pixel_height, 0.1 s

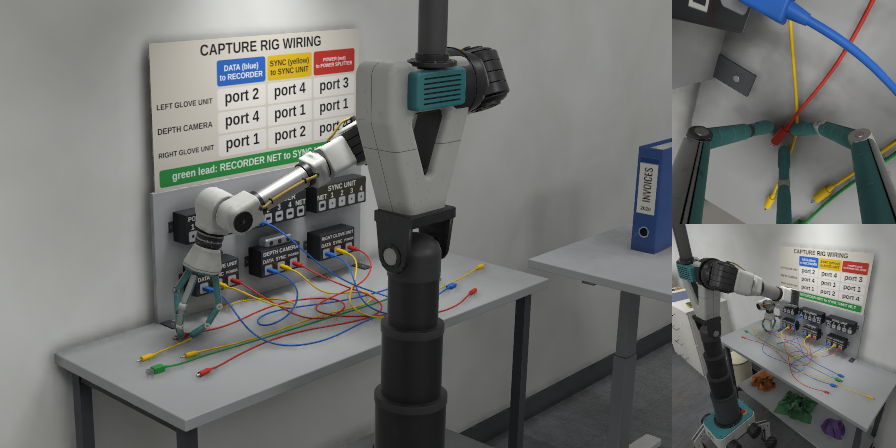R -330 826 2149, -26 96 -7, 69 13 -71, 26, tips 0 -21 200, 13 9 198, -18 11 199. Base. Camera 843, 0 26 97, 100 -1 0

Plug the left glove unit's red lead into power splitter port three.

R185332013500500500511t500500500i516506504m500500500
